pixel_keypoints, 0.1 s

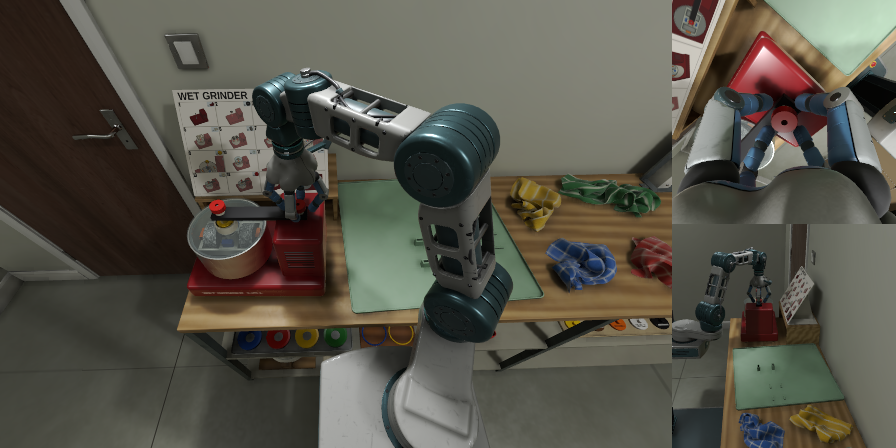R -91 -45 676, 0 62 78, -8 78 -62, 47, tips 0 -33 157, 33 0 157, 0 33 157, -33 0 157. Base. Camera 776, 0 -62 -79

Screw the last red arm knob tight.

R455412500458458495466483506t500503500i497500500m500498500r503500500 B500500500
